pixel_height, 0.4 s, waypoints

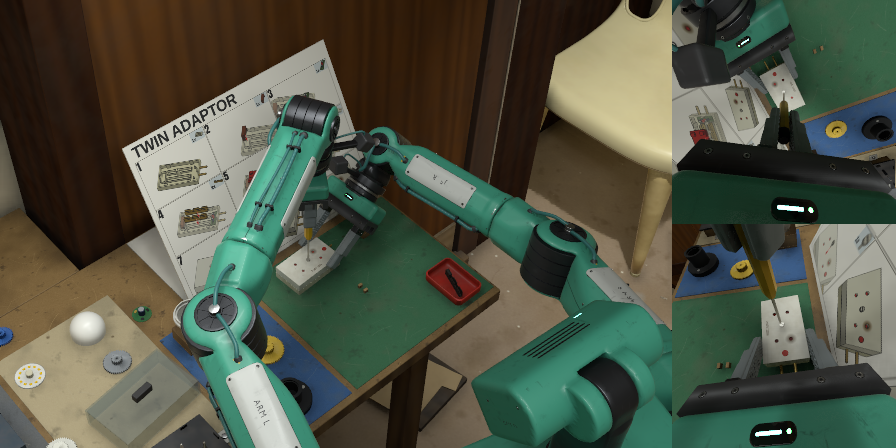R 0 1463 1262, -55 62 -56, -72 0 70, 57. L -18 1351 1241, 0 100 0, 14 0 -99, 13. Camera 1493, 1 74 67, 100 -2 0

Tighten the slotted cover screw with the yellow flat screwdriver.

R319251028500500500490 L308215141500400500487
